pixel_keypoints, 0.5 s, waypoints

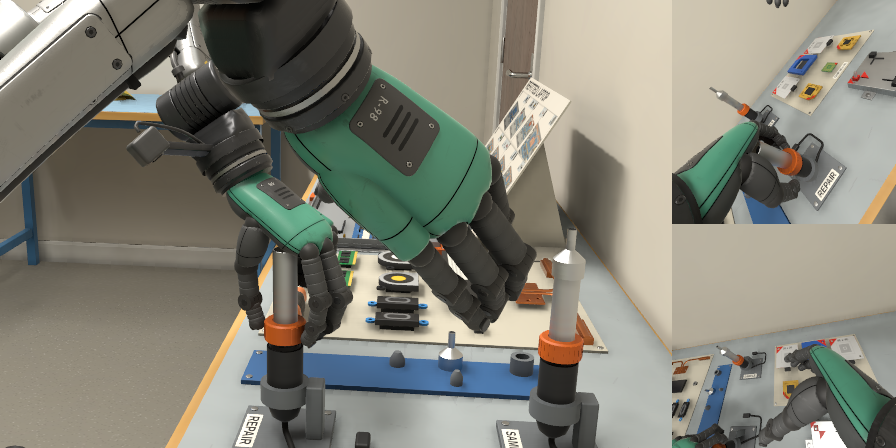R 48 2 494, 1 45 90, 88 42 -22, 96, tips 15 -12 123, 21 106 124, 4 106 125, -13 107 122, -28 104 102. L -47 92 758, -3 96 27, -89 -15 42, 44, tips 15 -17 124, 23 -76 125, 6 -76 125, -10 -40 66, -21 -39 59. Camera 402, 2 -96 -26

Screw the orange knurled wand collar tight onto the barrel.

R597338499 L451457496418655452480634539t500501501i501501500m500500500r500499499l500500500
